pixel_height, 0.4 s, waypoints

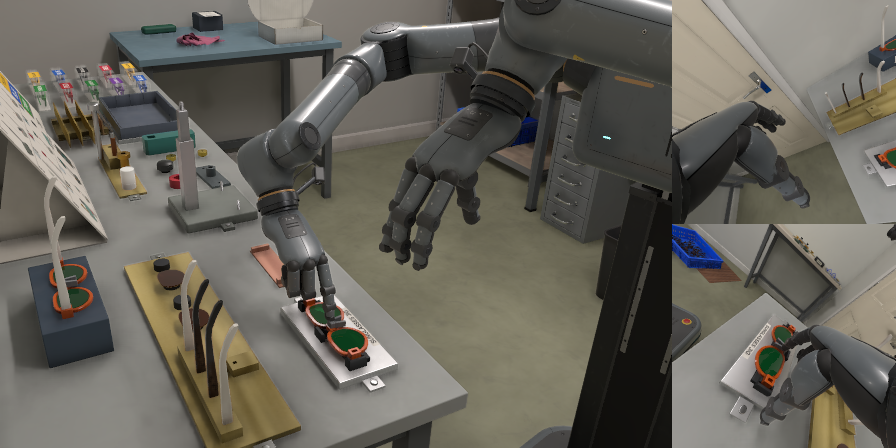R -35 568 855, 0 100 -1, 47 -1 -88, 64, tips 17 -7 124, 29 103 124, 6 44 75, -13 40 66. L 113 323 620, 0 100 0, 77 0 64, 96, tips 17 13 122, 29 -106 123, 6 -107 125, -18 -107 121. Camera 618, 1 46 89, 100 -2 0

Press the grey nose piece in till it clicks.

R306303037506500502496t500500500i499492502m500500500r500500500 L432231292500500500500
